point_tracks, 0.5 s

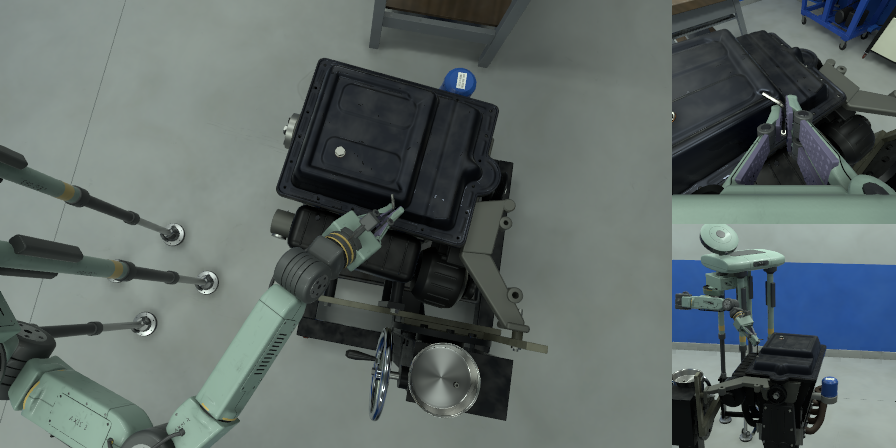R 103 -19 870, 63 -41 66, 63 77 -13, 4. Camera 1885, 0 -17 -99
0: (350.5, 239.7, 0.791)
1: (384.4, 208.3, 0.871)
2: (392.4, 217.7, 0.868)

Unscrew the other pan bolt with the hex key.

0: (339.4, 190.1, 0.806)
1: (389.0, 204.6, 0.873)
2: (387.0, 214.4, 0.870)
